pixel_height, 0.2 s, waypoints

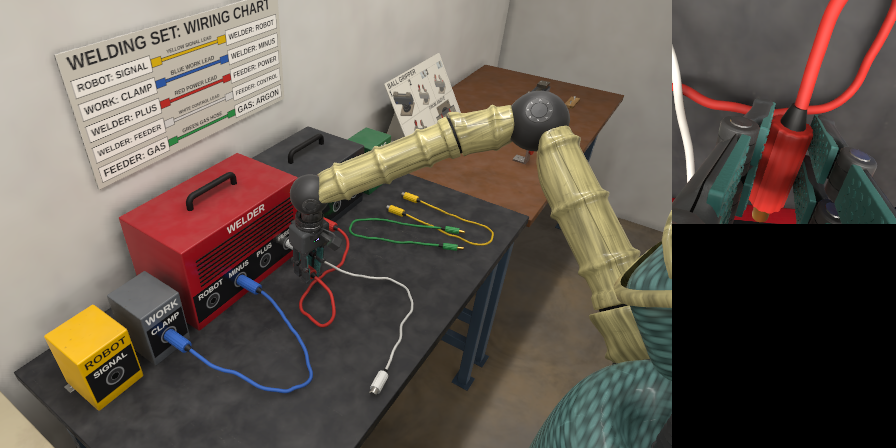R -70 847 951, -5 100 7, -75 1 -67, 25. Base. Camera 932, 0 60 80, 100 0 0

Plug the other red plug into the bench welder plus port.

R293269074500481502475 B500500500
